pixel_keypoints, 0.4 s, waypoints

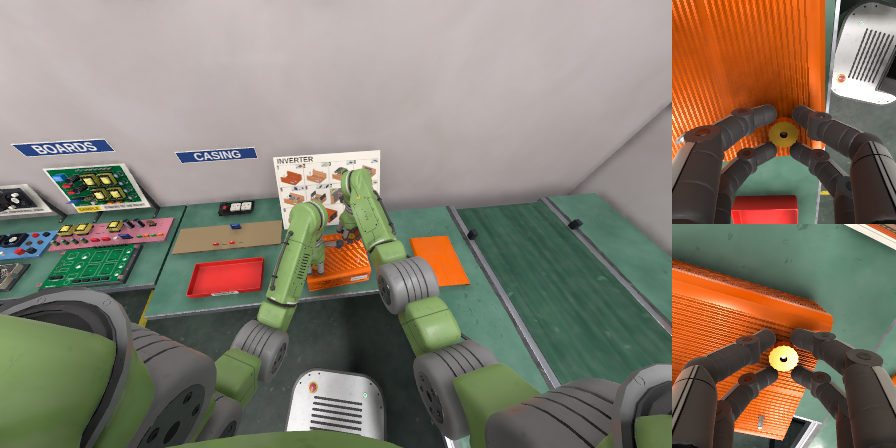R 59 44 829, 0 62 78, 87 -38 30, 12, tips 19 -14 147, 18 14 147, -18 14 147, -18 -14 147. L -68 141 752, 0 62 78, 7 78 -62, 12, tips 18 14 147, 18 -14 146, -18 -14 146, -18 13 146. Base. Head 7 52. Camera 1603, 0 -62 -79

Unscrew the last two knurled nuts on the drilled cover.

R517484500509514511520519489t500500500i500500500m500501500r500500500 L476532499474566501484555499t500500500i500499500m500500500r500501500 B500499500 E497500
